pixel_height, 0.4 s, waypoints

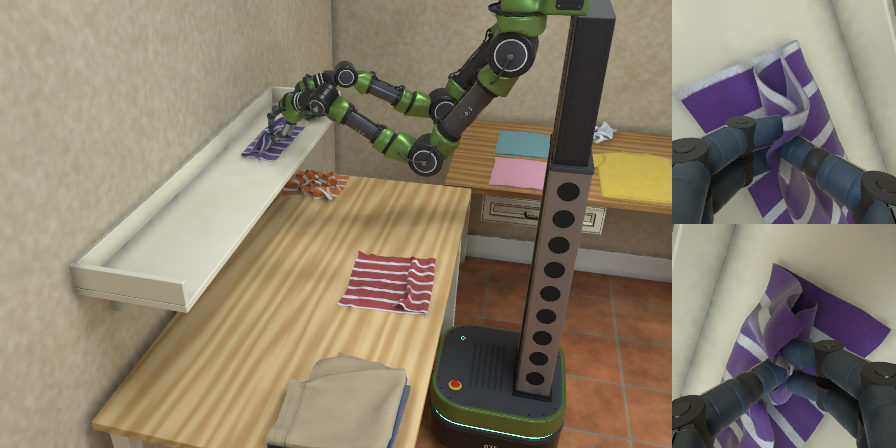R -172 788 2050, -58 79 17, 80 52 30, 0, tips 0 -6 142, 12 8 144, -12 8 144. L -220 786 1881, -58 79 17, -52 -52 67, 0, tips 0 5 141, 12 -7 144, -12 -8 145. Base. Camera 1182, -1 51 86, 100 2 0

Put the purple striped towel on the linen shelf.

R293119378500500502500t500516491i500487494m500487495 L275138379501500502500t500486492i500513494m500514493 B500500500
